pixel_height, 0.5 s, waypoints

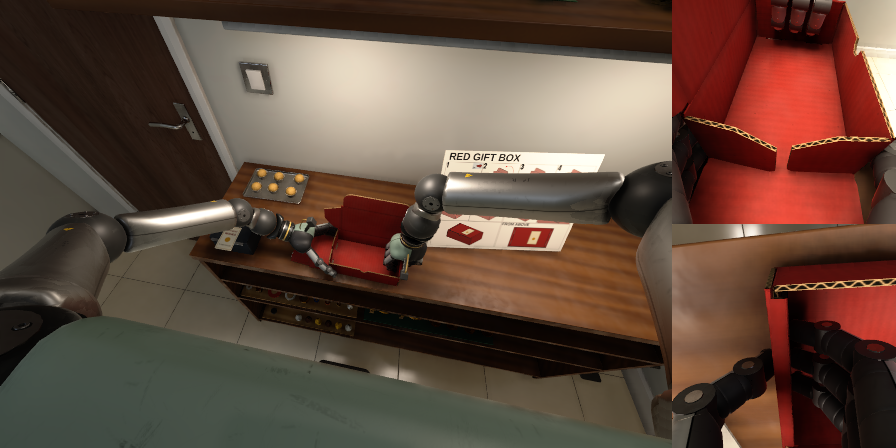R 188 674 332, 2 100 6, -98 0 21, 3, tips 0 -11 142, 23 11 144, 0 10 145, -23 9 145. L 1 676 375, 89 43 -15, -17 1 -99, 124, tips 0 75 145, 23 -72 146, 0 -67 146, -23 -68 146. Base. Head 11 55. Camera 707, 0 82 57, 100 0 0

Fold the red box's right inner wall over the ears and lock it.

R398263026499500500497t500524487i500491497m500488495r500487495 L329247037501503506502t500501500i500499500m500499500r500499500 B500500500 E499499
